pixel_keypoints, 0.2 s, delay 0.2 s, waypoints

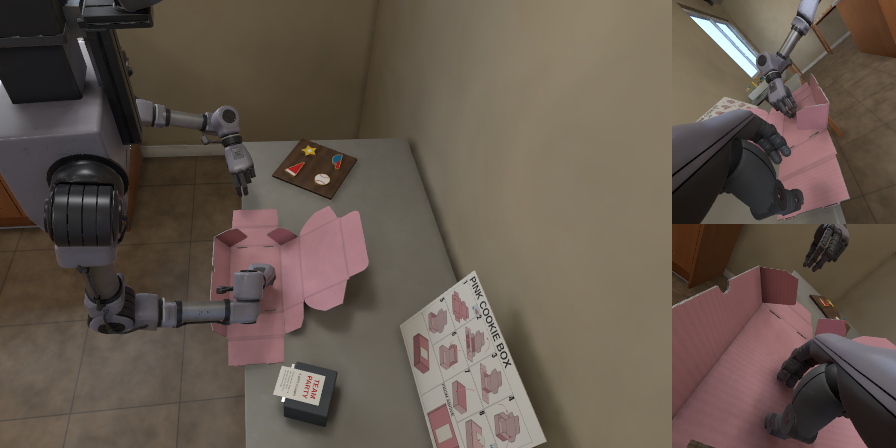R -230 195 1432, 1 64 77, 3 -77 64, 41, tips 15 19 124, 23 75 125, 5 75 126, -11 40 66, -27 38 60. L -310 -116 1566, 9 78 61, -35 -55 76, 42, tips 15 -18 124, 23 -75 125, 5 -75 126, -11 -40 66, -27 -38 59. Base. Camera 1252, 8 -64 -76

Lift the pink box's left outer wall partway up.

R415566505420611508421588504t502502501i500500500m500501500r500500501l500500500 L387398528395446516401453508t500500500i500501500m500500500r500500499l500500500 B500500500
